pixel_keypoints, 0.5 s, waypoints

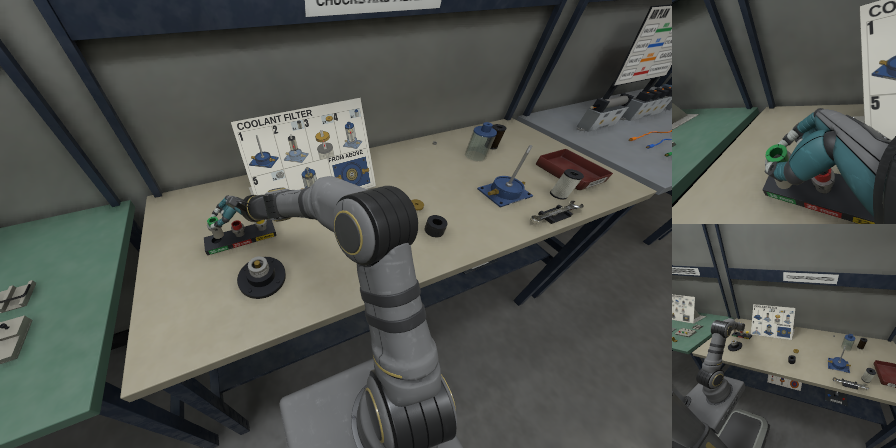R -316 -9 700, -78 59 19, -35 -67 66, 12, tips 12 22 104, 12 55 105, 5 37 54. Base. Camera 608, 0 -70 -71

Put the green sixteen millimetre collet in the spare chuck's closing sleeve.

R443457402410520382407512370t502516495i502484495m500501499 B500500500
